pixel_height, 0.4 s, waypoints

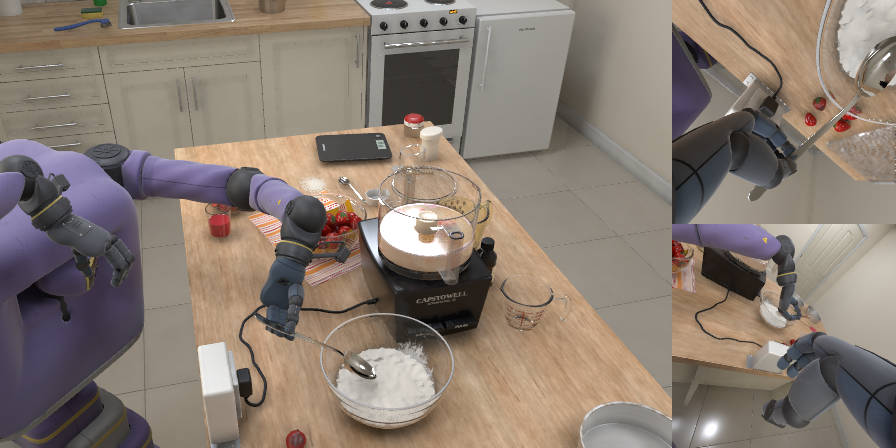R -387 688 884, 0 100 0, 96 0 -27, 44, tips 17 11 106, 26 70 106, 7 70 106. L -77 748 813, 9 16 -98, 57 -82 -8, 0, tips 17 -33 105, 26 -45 106, 7 -45 106. Camera 948, 0 55 83, 100 0 0

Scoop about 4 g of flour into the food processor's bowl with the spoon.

R102272261500500500499t500500500i500499500m500499500 L288331194500500500500t503478490i500515491m500508496
